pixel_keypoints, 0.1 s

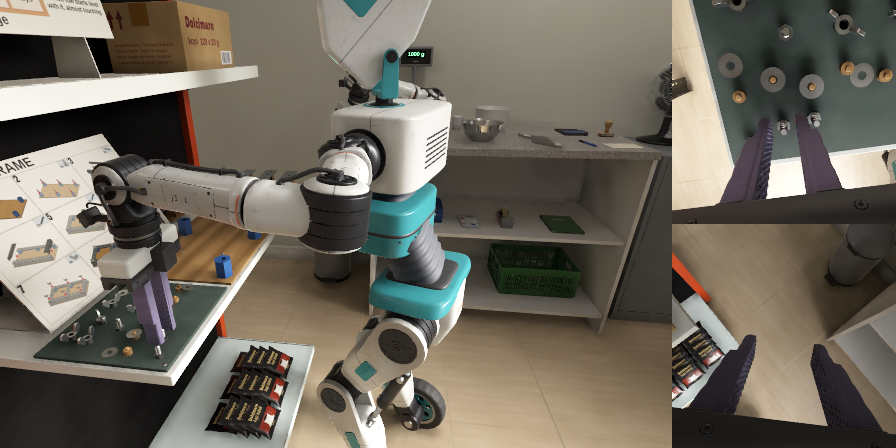R 30 -298 1426, -24 67 70, 83 -24 51, 58. L -290 175 642, 1 91 41, 15 -41 90, 24. Base. Camera 435, -1 -92 -40

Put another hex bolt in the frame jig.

R516336500 L310564503333645502318671502 B500500500
